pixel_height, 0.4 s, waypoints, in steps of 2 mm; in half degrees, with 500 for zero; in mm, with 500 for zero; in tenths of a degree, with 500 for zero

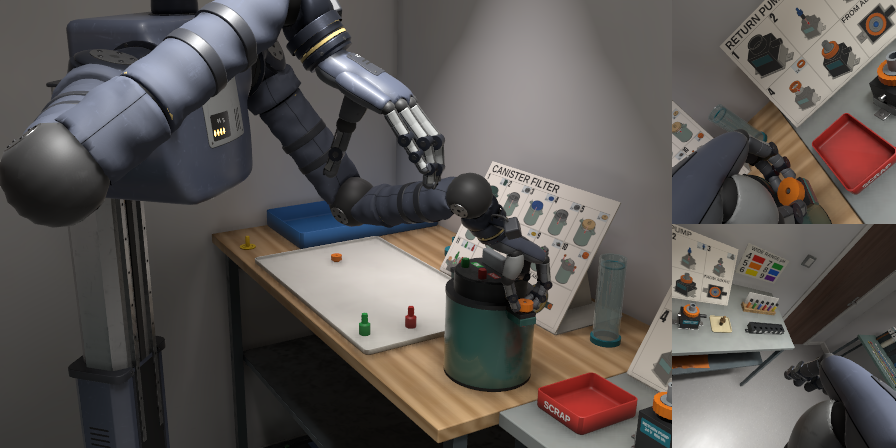R 48 216 865, 0 100 0, 95 0 -31, 96, tips 15 -12 123, 21 106 124, 4 106 125, -13 107 122, -28 104 102. L 312 544 1247, 0 100 1, -94 0 -34, 19, tips 20 -30 124, 24 -66 125, 5 -62 124, -9 -40 59, -21 -40 54. Base. Camera 1578, 0 31 95, 100 1 0

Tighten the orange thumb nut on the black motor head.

R380170681 L523301517499512501485t493479493i499511497m500507497r499499498l500499498
